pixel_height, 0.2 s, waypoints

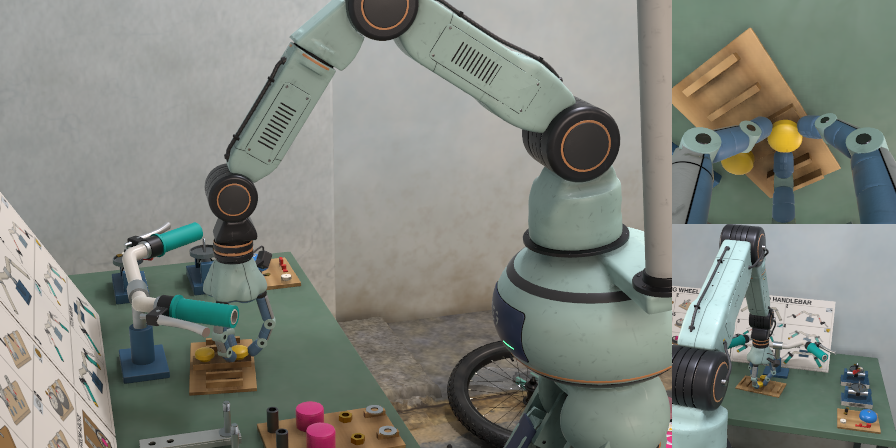R -161 699 1443, 0 100 0, 56 0 -83, 26, tips 0 -20 147, 19 11 147, -18 10 147. Base. Camera 733, 0 33 94, 100 1 0

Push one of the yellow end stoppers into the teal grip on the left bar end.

R237343039500500500482t500528483i467481475m532482475 B500500500
